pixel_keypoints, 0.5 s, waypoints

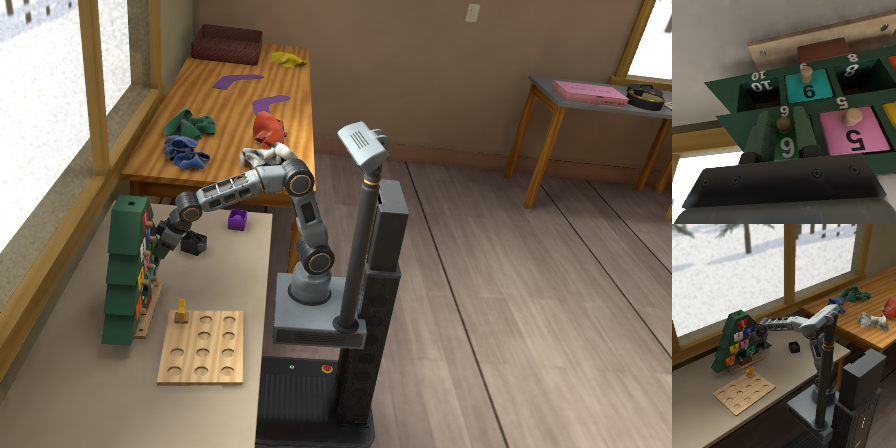R -549 83 1841, -57 72 40, 5 52 -85, 26. Base. Camera 1261, 13 -85 -51

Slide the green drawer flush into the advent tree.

R341497500325532500322544500 B500500500
